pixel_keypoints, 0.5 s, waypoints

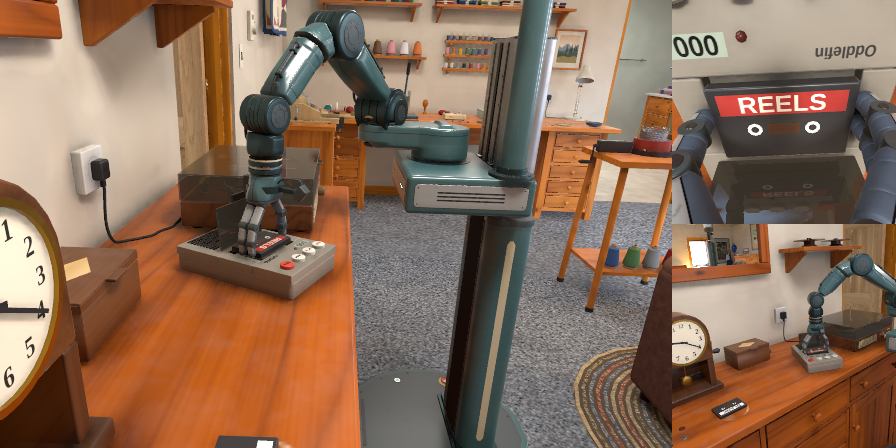R -130 29 903, -4 95 32, -45 27 -85, 95, tips 0 -56 123, 10 54 124, -10 54 124. Camera 1237, 4 -94 -33

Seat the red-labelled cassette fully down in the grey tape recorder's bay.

R429428501447509505409538496t500496500i500504500m500504500
